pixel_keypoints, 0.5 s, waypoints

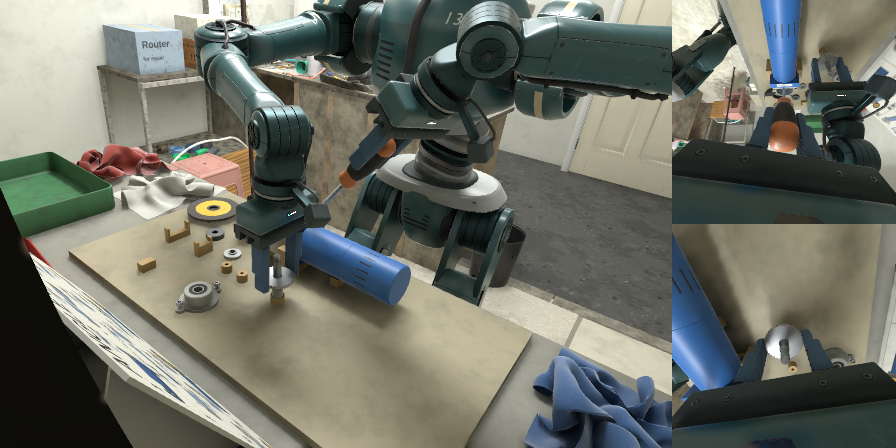R -84 72 650, -8 88 47, -62 33 -71, 49. L 45 -88 612, -54 48 69, -75 11 -65, 29. Base. Camera 438, 7 -88 -47

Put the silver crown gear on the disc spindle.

R442468507455568501426594512 L592312500527401516537401485 B500500500
